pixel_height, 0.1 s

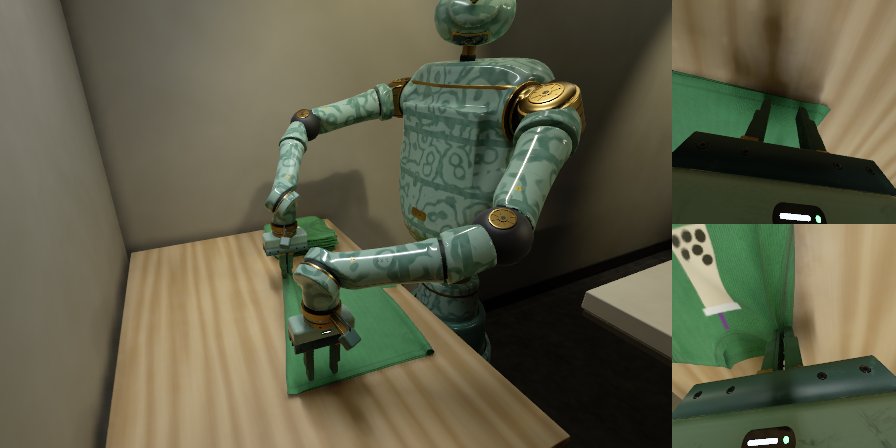R -135 523 855, 0 100 -1, -93 -1 -37, 4. L -26 524 513, -1 100 0, -93 -1 -37, 36. Base. Camera 560, 0 40 92, 100 0 0

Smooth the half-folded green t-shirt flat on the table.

R286272037500500500496 L321370030500500500500 B500500500
